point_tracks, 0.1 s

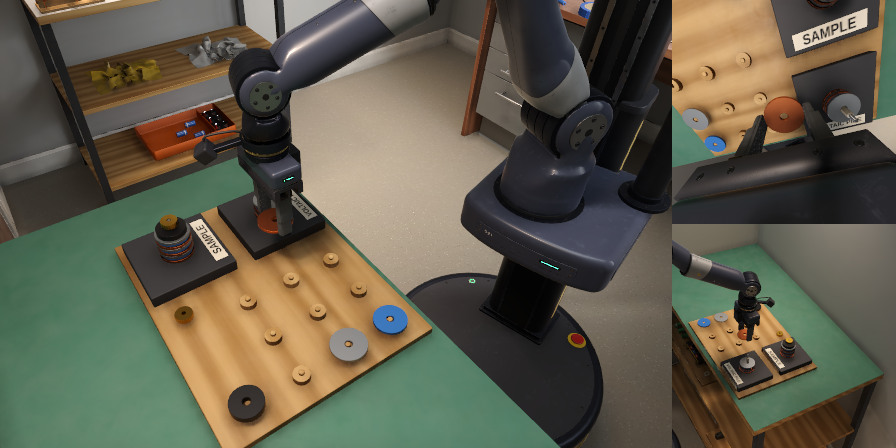R -96 -13 810, 0 74 67, -57 -55 61, 54. Base. Camera 656, 1 -74 -68
0: (266.2, 150.1, 0.729)
1: (285.4, 227.7, 0.787)
2: (261.9, 201.9, 0.832)
base: (0.000, 0.000, 0.000)

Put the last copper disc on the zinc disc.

0: (261.7, 126.9, 0.761)
1: (278.3, 200.8, 0.823)
2: (259.9, 181.3, 0.860)
